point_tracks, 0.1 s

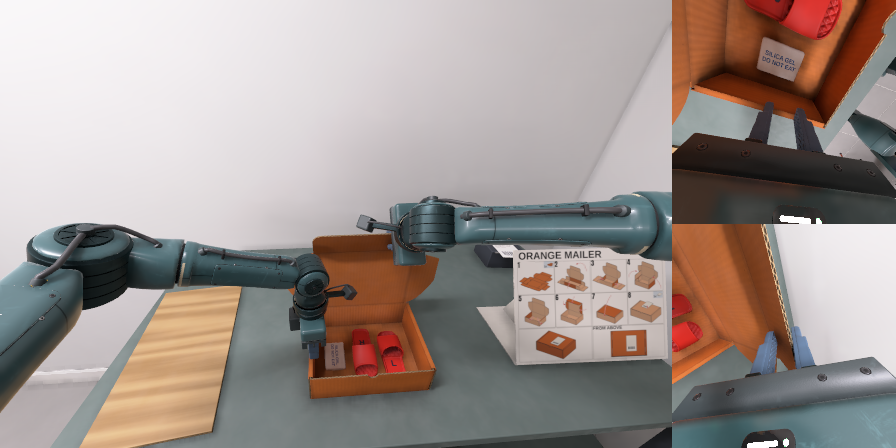R 127 34 558, -5 14 99, -4 -99 14, 22. L -51 273 561, -1 86 50, 16 50 -85, 30. Base. Head 1 30. Camera 606, 0 -87 -49
0: (410.2, 232.4, 0.440)
1: (392.5, 247.6, 0.555)
2: (391.1, 228.8, 0.561)
10: (310.3, 307.2, 0.500)
11: (313.1, 354.7, 0.539)
12: (311.2, 334.4, 0.582)
base: (0.000, 0.000, 0.000)
head: (0.020, 0.519)

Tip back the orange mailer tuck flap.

0: (411.4, 261.5, 0.441)
1: (392.1, 255.0, 0.562)
2: (392.1, 239.3, 0.558)
10: (310.3, 309.6, 0.504)
11: (313.2, 356.7, 0.543)
12: (311.2, 336.4, 0.585)
